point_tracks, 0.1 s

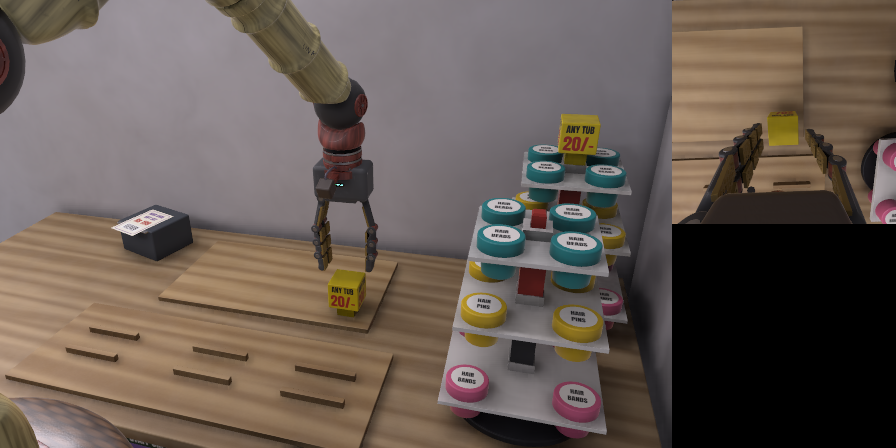R 20 60 1020, 5 90 44, 95 9 -29, 68. Base. Camera 618, -4 -90 -43
0: (343.3, 194.6, 0.968)
1: (322.4, 254.3, 1.033)
2: (370.3, 259.7, 1.007)
base: (0.000, 0.000, 0.000)

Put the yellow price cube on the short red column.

0: (342.9, 203.2, 0.974)
1: (322.2, 262.0, 1.039)
2: (369.7, 267.6, 1.013)
